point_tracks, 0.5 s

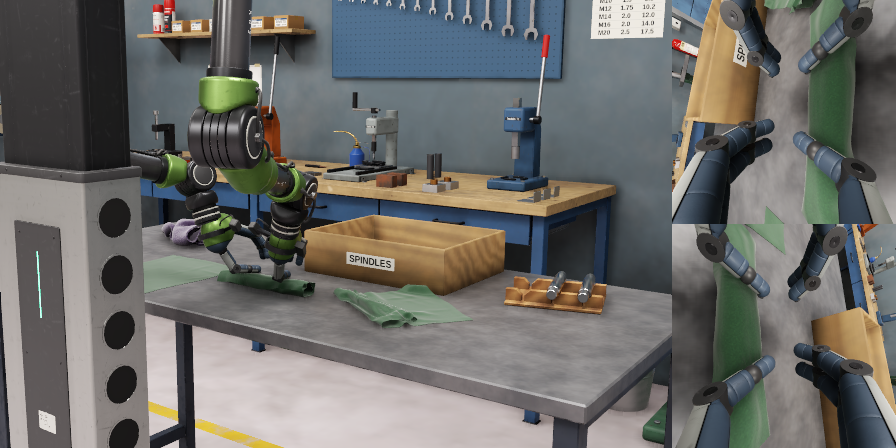R -100 92 1839, 5 48 88, 41 -81 41, 20, tips 0 -18 145, 12 19 146, -12 19 147. L -173 83 1893, 73 56 38, -41 81 -41, 21, tips 0 19 145, 12 -19 147, -12 -20 146. Base. Camera 458, 0 -99 -17
0: (283.3, 240.2, 1.734)
1: (285.1, 273.1, 1.831)
2: (293.2, 257.7, 1.848)
3: (0.000, -0.018, 0.145)
4: (0.012, 0.019, 0.146)
5: (-0.012, 0.019, 0.147)
10: (216.1, 230.0, 1.848)
11: (254.1, 267.5, 1.885)
12: (262.2, 252.4, 1.902)
13: (0.000, 0.019, 0.145)
14: (0.012, -0.019, 0.147)
15: (-0.012, -0.020, 0.146)
base: (0.000, 0.000, 0.000)

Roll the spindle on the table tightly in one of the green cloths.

0: (294.5, 239.6, 1.763)
1: (295.0, 273.7, 1.858)
2: (304.4, 255.3, 1.879)
3: (0.000, -0.026, 0.147)
4: (0.012, 0.020, 0.146)
10: (227.7, 229.8, 1.878)
11: (264.0, 268.4, 1.913)
12: (273.7, 250.2, 1.934)
13: (0.000, 0.027, 0.146)
